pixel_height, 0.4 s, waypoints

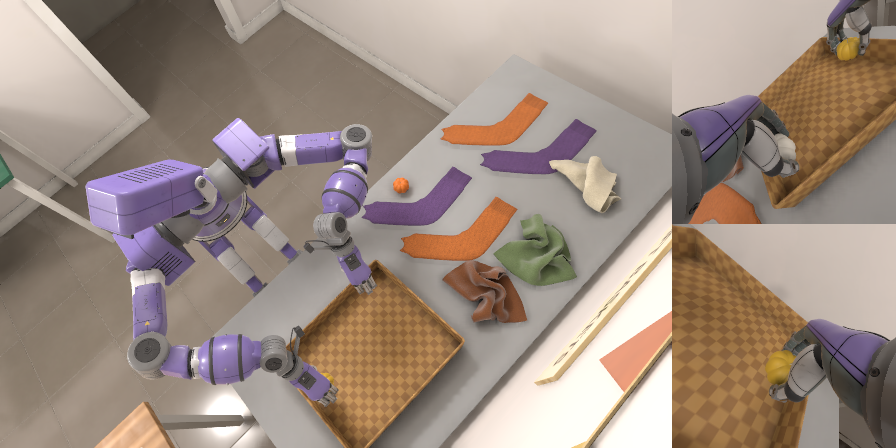R -273 1217 84, 0 100 0, 75 1 -66, 48, tips 15 15 124, 21 79 125, 4 78 125, -12 72 122. L -163 1163 359, 0 100 0, -52 0 86, 43, tips 15 -16 125, 21 -70 125, 4 -78 126, -12 -76 122. Base. Camera 1311, -17 89 42, 98 19 0

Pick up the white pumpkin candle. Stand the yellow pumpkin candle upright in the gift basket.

R326383050500500500486t501515498i499491499m500494499r500500500 L357281148500499500485t500485498i500507499m500506499r500502499 B500500500
